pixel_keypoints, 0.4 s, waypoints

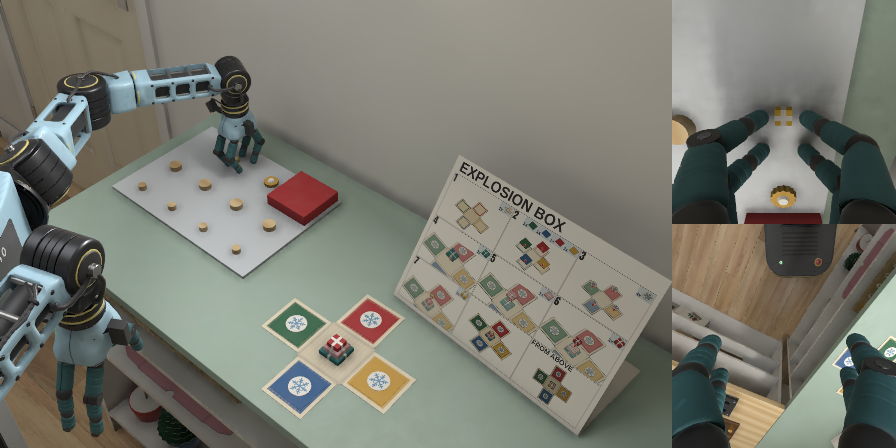R -299 201 996, 0 73 68, 19 -67 72, 112, tips 19 -66 131, 19 66 131, -19 66 131, -19 -66 131. L -218 -147 1765, 0 73 68, 66 -51 55, 27, tips 18 22 131, 19 -22 131, -19 -22 131, -19 22 131. Base. Camera 1121, 0 -73 -68

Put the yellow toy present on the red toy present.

R248641500247796500288672500 L400339500410398499398409502t500495500i500505500m500505500r500495500 B500500500
